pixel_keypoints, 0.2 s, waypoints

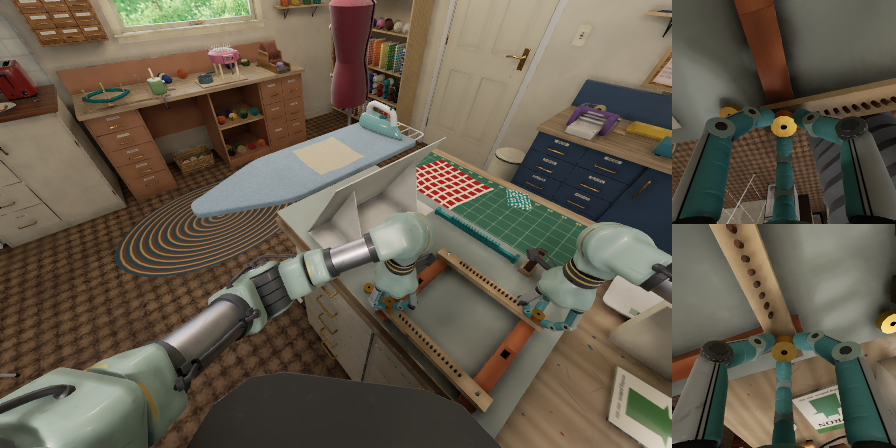R 471 209 608, 1 72 70, 98 14 -16, 24, tips 0 -19 146, 17 10 146, -18 10 146. L 128 187 630, 1 71 70, 82 40 -41, 23, tips 0 20 146, 17 -10 146, -17 -9 146. Base. Head 7 44. Camera 1542, 0 -71 -70

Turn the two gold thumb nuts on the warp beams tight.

R731589499689631495711632504t500498500i502501500m498501500 L559572500562620502542609497t500502500i502499500m498499500 B500499501
